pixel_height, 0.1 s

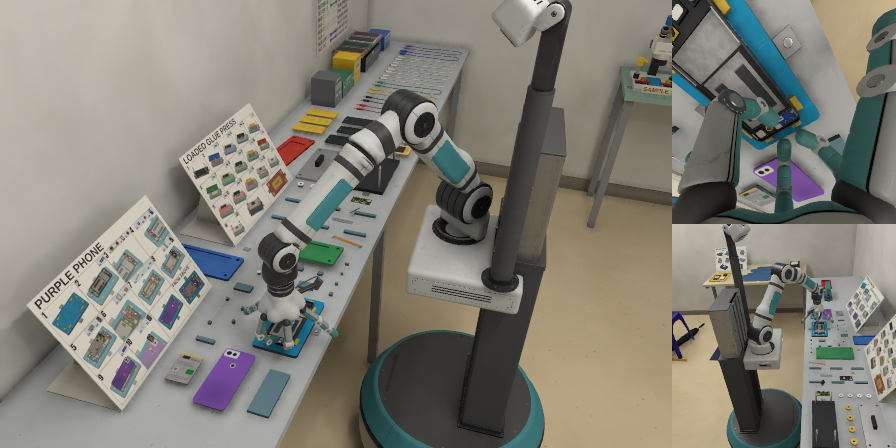R -115 1001 979, 0 100 0, -33 0 -94, 28, tips 0 -22 133, 113 -37 129, 13 18 133, -13 18 133, -113 -37 129. Base. Camera 1033, 0 57 82, 100 -1 0

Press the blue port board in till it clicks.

R282335036i500500500m500500500r500500500l500501500 B500500500
